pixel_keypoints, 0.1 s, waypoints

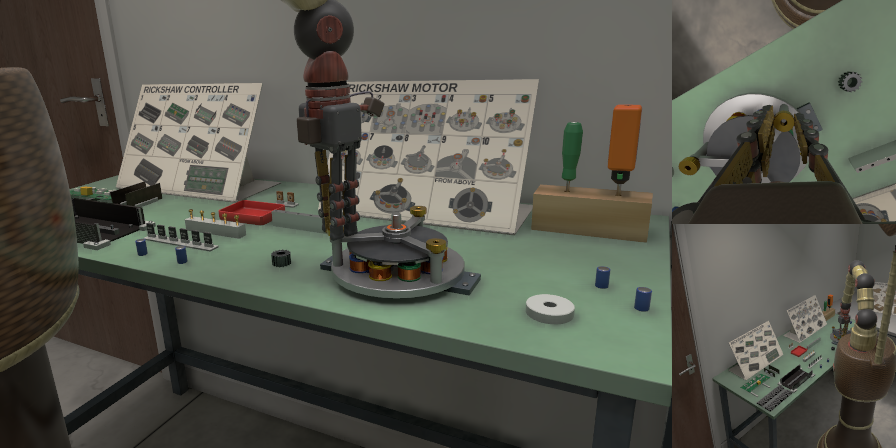R -1 -4 843, 6 95 32, -58 -23 78, 27. Base. Camera 361, -5 -95 -32

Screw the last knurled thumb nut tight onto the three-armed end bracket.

R494379501507502495492488506 B500500500
